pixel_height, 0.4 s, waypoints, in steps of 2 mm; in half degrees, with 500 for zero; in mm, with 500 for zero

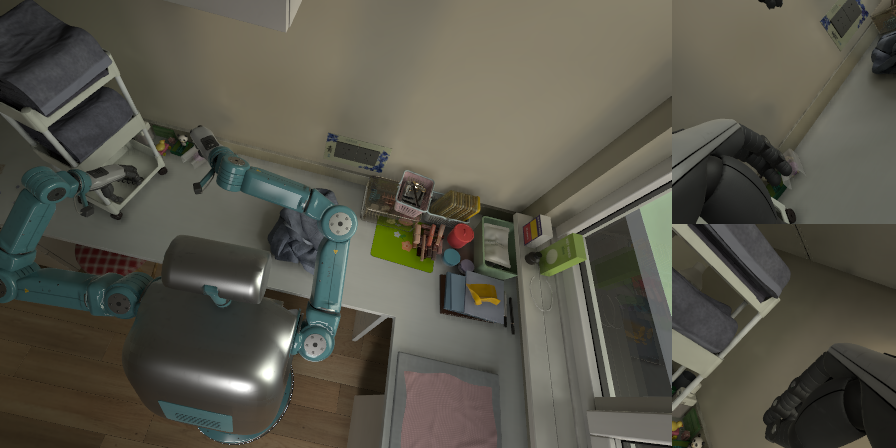R -271 777 629, -32 82 47, -46 -57 68, 0, tips 13 41 124, 21 49 125, 4 50 125. L -491 912 550, 8 99 15, -51 17 -84, 54, tips 15 -12 124, 21 -81 125, 4 -82 125. Camera 1928, 13 88 46, 99 -15 0

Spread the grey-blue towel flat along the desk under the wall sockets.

R226162562494493494545t502470502i502531502m500529501 L127189508500500500501t500500500i500500500m501500500
